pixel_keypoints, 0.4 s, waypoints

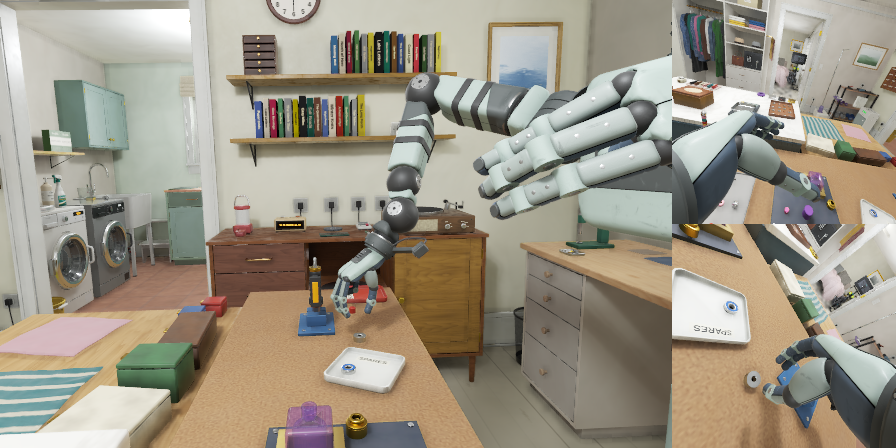R 42 164 793, 2 99 14, -95 6 -31, 31, tips 13 19 104, 20 63 105, 5 63 105, -8 34 53. L 132 -33 254, -41 37 83, 89 -4 46, 81, tips 13 10 103, 18 -89 104, 3 -89 105, -11 -90 102. Base. Camera 338, -2 -99 -14

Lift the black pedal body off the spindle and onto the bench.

R488455548503542541474544554t500495500i500502499m500502500r500500503 L912190498
